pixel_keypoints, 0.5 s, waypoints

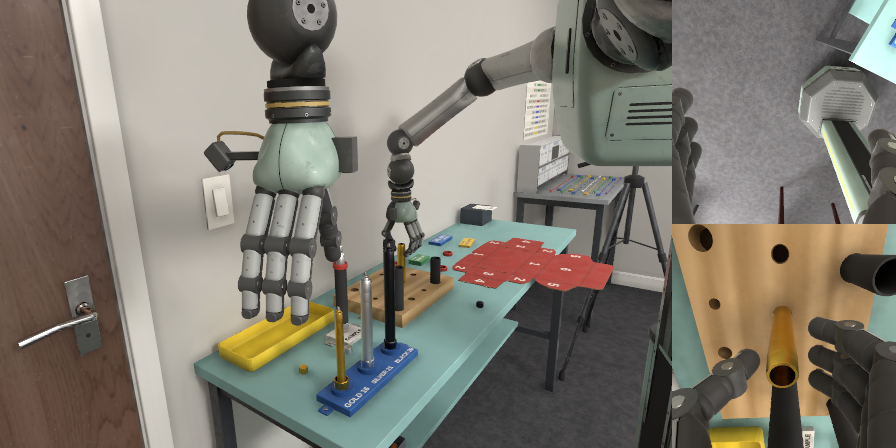R 197 72 1309, 5 97 26, 80 11 -58, 37, tips 0 -28 145, 23 27 146, 0 26 147, -23 26 146. L -28 47 436, 4 97 26, 32 -25 91, 126, tips 0 76 145, 23 -74 147, 0 -74 147, -23 -74 147. Base. Camera 524, -4 -97 -26

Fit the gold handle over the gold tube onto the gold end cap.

R564477500559533495570536505t500508500i500500500m500483497r500500500 L464389500 B500500500
